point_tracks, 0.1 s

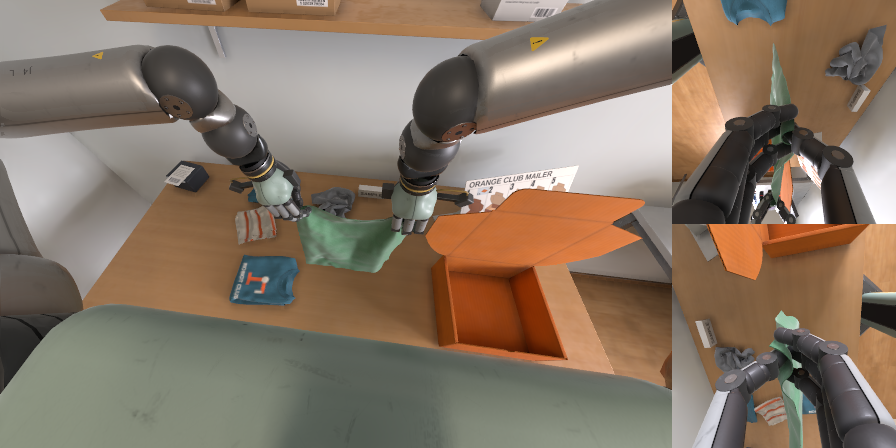R 158 -3 509, 14 46 88, -18 88 -43, 0, tips 0 -4 144, 23 -1 145, 0 10 150, -23 -1 145. L -89 -31 531, 30 46 84, 12 -89 44, 0, tips 0 7 146, 23 5 144, 0 -8 149, -23 5 144. Base. Head 7 57. Camera 1631, 0 -54 -84
0: (413.5, 190.7, 0.404)
1: (404.9, 217.7, 0.514)
2: (404.5, 225.5, 0.505)
3: (0.000, -0.004, 0.144)
4: (0.023, -0.001, 0.145)
5: (0.000, 0.010, 0.150)
6: (-0.023, -0.001, 0.145)
10: (270.0, 178.0, 0.431)
11: (298.1, 206.1, 0.536)
12: (296.5, 213.4, 0.527)
13: (0.000, 0.007, 0.146)
14: (0.023, 0.005, 0.144)
15: (0.000, -0.008, 0.149)
16: (-0.023, 0.005, 0.144)
base: (0.000, 0.000, 0.000)
head: (0.129, 0.999)

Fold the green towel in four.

0: (413.5, 191.2, 0.405)
1: (405.8, 218.1, 0.514)
2: (405.9, 225.9, 0.505)
3: (0.000, 0.003, 0.140)
4: (0.023, -0.001, 0.144)
5: (0.000, -0.002, 0.144)
6: (-0.023, -0.001, 0.144)
10: (272.0, 176.9, 0.426)
11: (298.1, 205.4, 0.533)
12: (296.3, 212.9, 0.524)
13: (0.000, -0.004, 0.140)
14: (0.023, 0.004, 0.144)
15: (0.000, 0.005, 0.144)
head: (0.130, 0.998)
